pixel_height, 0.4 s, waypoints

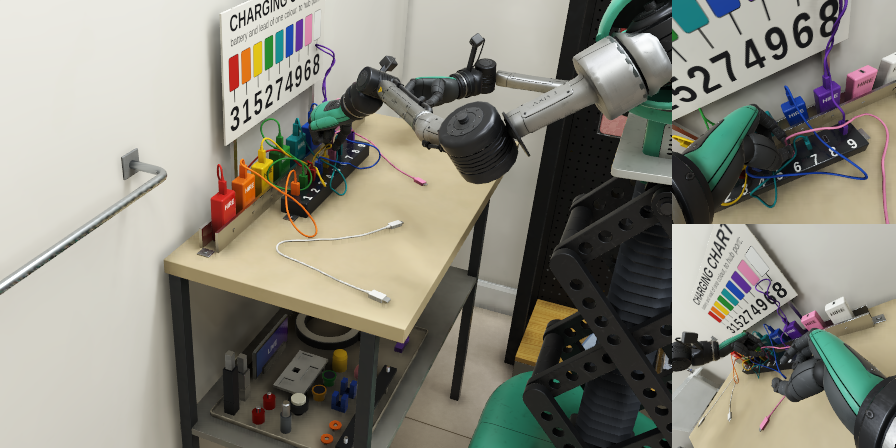R 192 633 1626, -39 21 -90, -92 0 40, 14, tips 15 26 124, 15 67 125, 7 43 74, -10 40 66, -21 39 59. L 17 674 1503, 6 95 31, 92 7 -40, 0, tips 16 -40 123, 16 -56 124, 7 -44 68, -10 -42 60, -22 -40 55. Base. Camera 744, 2 50 87, 100 -4 0

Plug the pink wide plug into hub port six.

R413105112500500500501t500500500i500500500m500500500r500500500l501500499 L331144069500500500515t499515501i499488501m500500504r500500504l500501504 B500500500
